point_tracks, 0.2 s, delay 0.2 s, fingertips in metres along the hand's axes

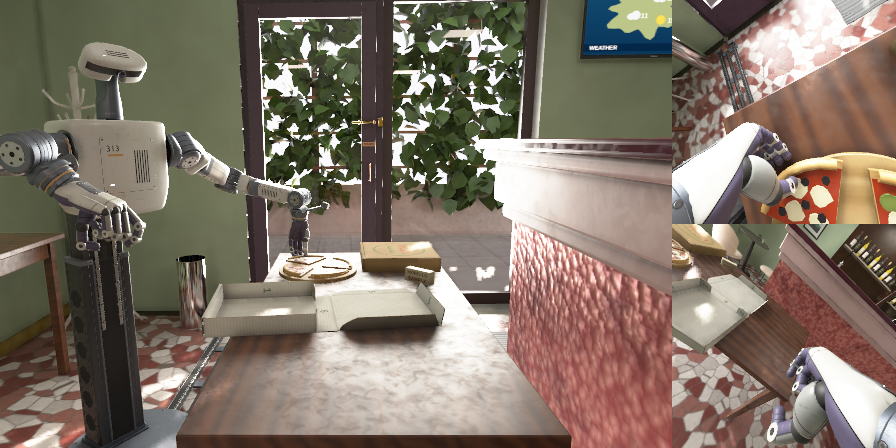R -413 50 849, 9 98 19, 99 -11 6, 28, tips 16 17 107, 16 77 108, 6 44 74, -9 40 66, -21 39 60. L -119 121 1769, 12 93 -36, 17 -37 -91, 24, tips 15 -27 124, 21 -66 126, 4 -66 125, -13 -66 122, -27 -69 109. Base. Camera 1282, -1 -98 -18
0: (100.0, 185.8, 0.826)
1: (98.9, 251.5, 0.847)
2: (125.5, 248.7, 0.850)
3 thumb: (0.016, 0.017, 0.107)
4 index: (0.016, 0.077, 0.108)
5 middle: (0.006, 0.044, 0.074)
6 ring: (-0.009, 0.040, 0.066)
7 little: (-0.021, 0.039, 0.060)
10: (301.3, 225.4, 1.812)
11: (304.7, 252.5, 1.749)
12: (303.5, 256.0, 1.789)
13 thumb: (0.015, -0.027, 0.124)
14 index: (0.021, -0.066, 0.126)
15 middle: (0.004, -0.066, 0.125)
16 ring: (-0.013, -0.066, 0.122)
17 little: (-0.027, -0.069, 0.109)
base: (0.000, 0.000, 0.000)

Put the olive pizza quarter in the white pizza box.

0: (100.0, 185.8, 0.826)
1: (98.8, 251.5, 0.847)
2: (125.7, 248.6, 0.850)
3 thumb: (0.016, 0.016, 0.106)
4 index: (0.016, 0.077, 0.107)
6 ring: (-0.010, 0.040, 0.066)
7 little: (-0.021, 0.039, 0.059)
10: (301.1, 227.6, 1.830)
11: (305.1, 250.4, 1.746)
12: (304.1, 256.3, 1.782)
14 index: (0.021, -0.067, 0.126)
15 middle: (0.004, -0.067, 0.126)
17 little: (-0.028, -0.068, 0.109)
